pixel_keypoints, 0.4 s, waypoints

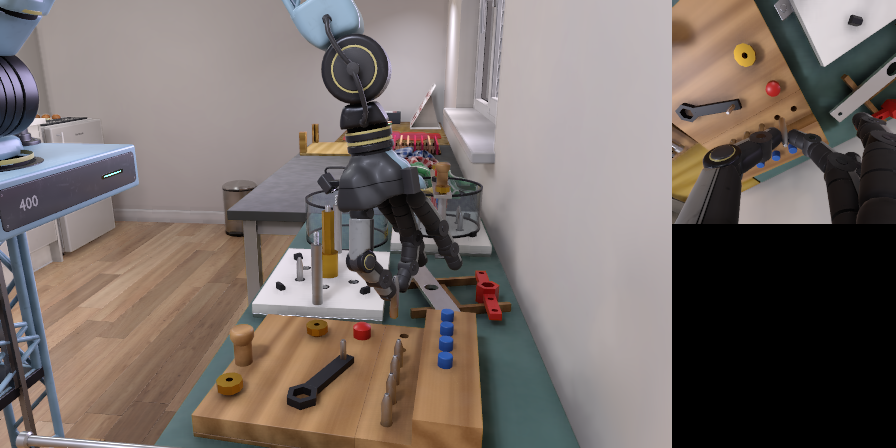R 77 75 719, 18 96 21, 71 -28 65, 5, tips 0 -15 175, 30 97 175, 0 14 178, -30 100 175. Camera 406, -1 -96 -29

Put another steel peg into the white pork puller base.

R513356579522481577532477568t500516493i500497501m500474487r500500500
